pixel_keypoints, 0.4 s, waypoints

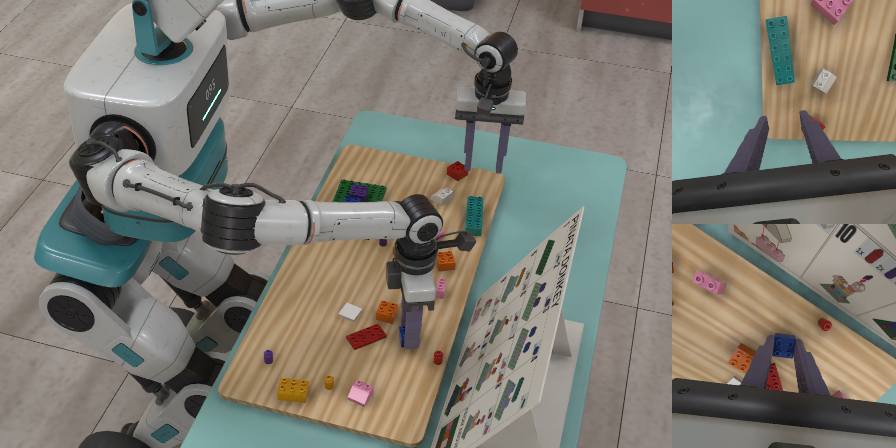R 127 187 1782, 0 75 66, 10 66 -75, 30. L 294 -119 2064, 0 75 66, -99 -9 11, 49. Base. Camera 1348, 0 -75 -66

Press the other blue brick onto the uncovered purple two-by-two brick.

R579563497574626495577651499 L652327505 B500500500
